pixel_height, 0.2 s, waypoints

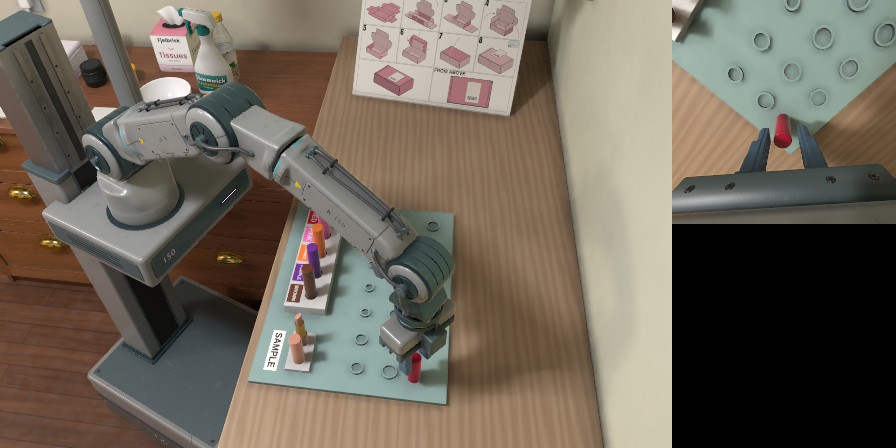R 72 845 503, 0 100 0, 78 0 63, 34. Camera 912, -5 72 69, 100 6 0

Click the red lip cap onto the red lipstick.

R409341091501500500466
